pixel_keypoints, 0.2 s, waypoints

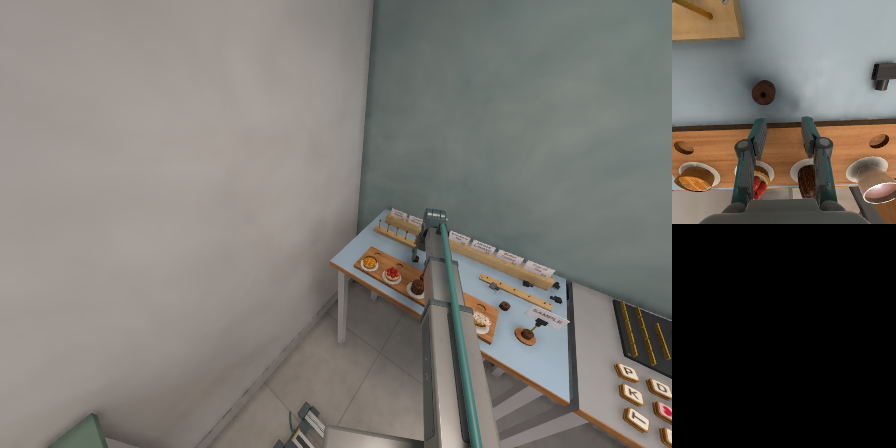R 373 157 994, 0 79 62, 79 38 -48, 44. Base. Camera 794, 0 -78 -62

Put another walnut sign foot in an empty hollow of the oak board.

R586512535574536532587546533 B500500500
